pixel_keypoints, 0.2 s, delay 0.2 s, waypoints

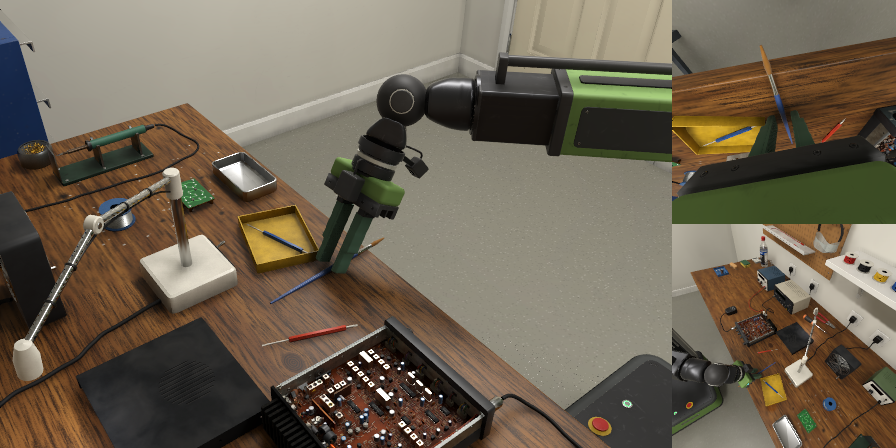R -4 53 1008, -38 89 25, 65 45 -61, 25. Camera 669, 0 -80 -60

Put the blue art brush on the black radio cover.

R526446500487541501506564501
